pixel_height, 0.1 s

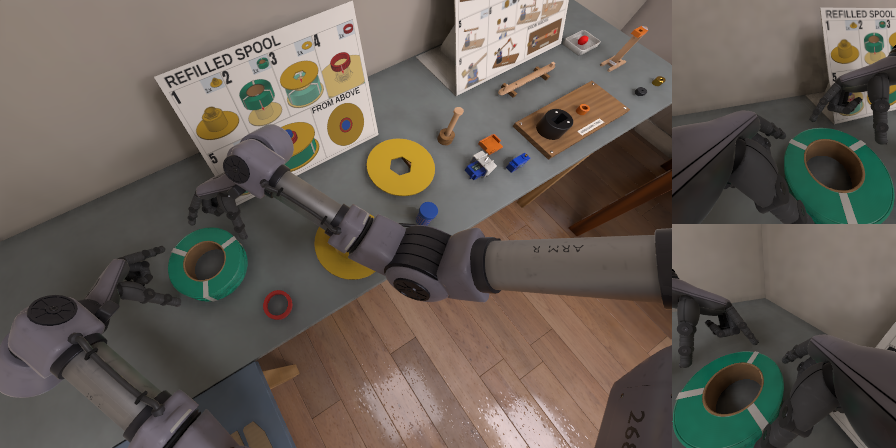R -257 582 251, -16 85 -51, -94 3 35, 71, tips 15 -12 123, 26 104 124, 5 43 74, -11 40 66, -27 37 60. L -346 581 142, 46 85 26, 53 -3 -85, 71, tips 15 12 123, 26 -105 125, 5 -43 74, -11 -40 66, -27 -37 59. Base. Camera 646, -1 92 40, 100 1 0

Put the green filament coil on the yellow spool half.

R220229045500500500501t500500500i500501500m500500500r500500500l500500500 L171277045500500500501t500500500i500501500m500500500r500500500l500500501 B500500500
